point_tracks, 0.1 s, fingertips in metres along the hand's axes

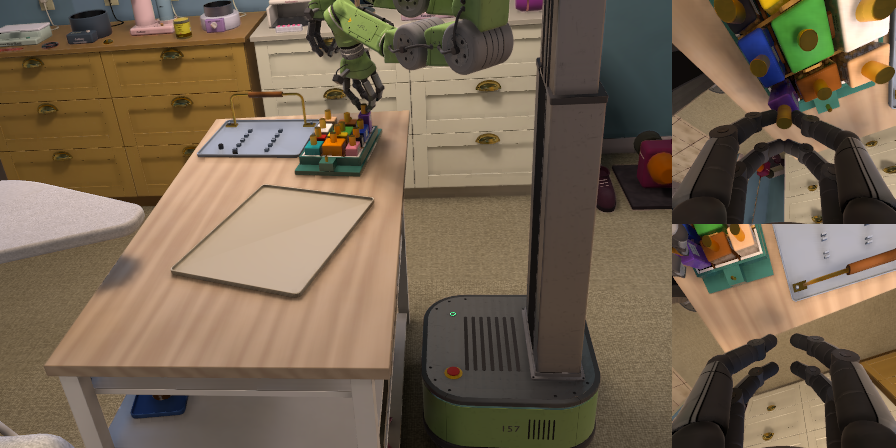R -22 -495 2009, 10 87 49, -88 -15 45, 14, tips 18 -15 146, 18 15 147, -18 15 146, -18 -15 146. L 85 -323 1885, 27 73 63, -74 -26 62, 11, tips 18 13 146, 18 -13 146, -18 -5 143, -18 6 143. Base. Camera 768, -9 -86 -49
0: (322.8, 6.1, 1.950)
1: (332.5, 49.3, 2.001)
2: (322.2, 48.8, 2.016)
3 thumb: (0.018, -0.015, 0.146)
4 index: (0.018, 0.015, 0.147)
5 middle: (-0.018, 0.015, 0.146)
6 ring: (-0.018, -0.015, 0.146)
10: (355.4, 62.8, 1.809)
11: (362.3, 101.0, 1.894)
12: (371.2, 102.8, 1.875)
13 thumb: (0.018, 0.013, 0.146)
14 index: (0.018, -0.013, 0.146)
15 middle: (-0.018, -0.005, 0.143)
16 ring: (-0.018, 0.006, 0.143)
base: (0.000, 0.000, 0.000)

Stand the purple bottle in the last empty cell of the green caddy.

0: (322.8, 6.2, 1.950)
1: (332.5, 49.3, 2.001)
2: (322.1, 48.8, 2.016)
3 thumb: (0.018, -0.014, 0.146)
5 middle: (-0.018, 0.014, 0.147)
10: (356.0, 69.2, 1.817)
11: (364.3, 107.2, 1.899)
12: (370.0, 108.5, 1.886)
13 thumb: (0.018, -0.002, 0.139)
14 index: (0.018, 0.009, 0.136)
15 middle: (-0.018, 0.007, 0.136)
16 ring: (-0.018, -0.006, 0.136)
